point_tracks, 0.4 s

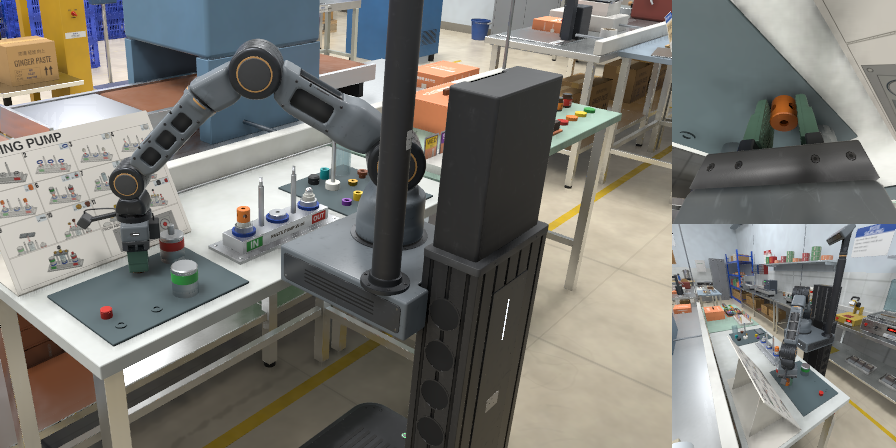R -414 79 1467, -4 91 42, -24 -42 88, 30. Base. Camera 730, 4 -90 -43
0: (132.7, 208.4, 1.416)
1: (137.5, 266.3, 1.445)
2: (137.8, 255.3, 1.488)
base: (0.000, 0.000, 0.000)

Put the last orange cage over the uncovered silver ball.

0: (131.9, 201.7, 1.409)
1: (136.8, 259.4, 1.441)
2: (137.0, 249.7, 1.480)
